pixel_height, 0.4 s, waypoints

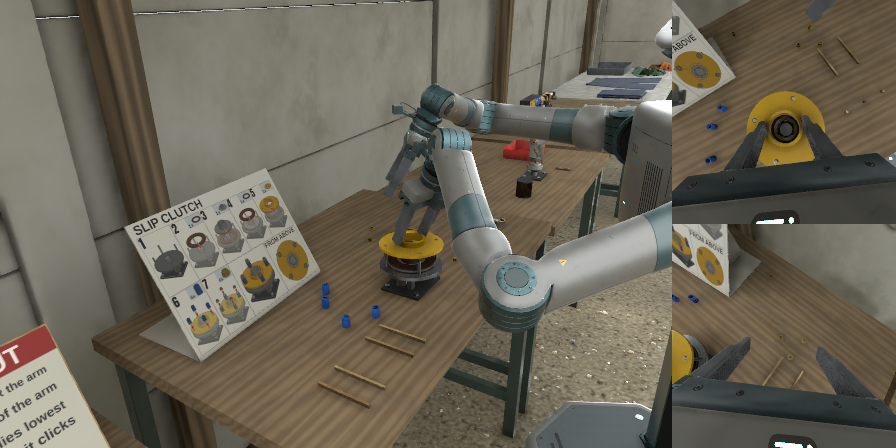R 127 457 1346, -48 88 6, 13 0 99, 122. L 148 494 1083, -25 90 36, 84 2 54, 66. Base. Camera 628, -2 39 92, 100 5 0

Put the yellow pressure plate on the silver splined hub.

R389183172 L409239119500500500490 B500499501
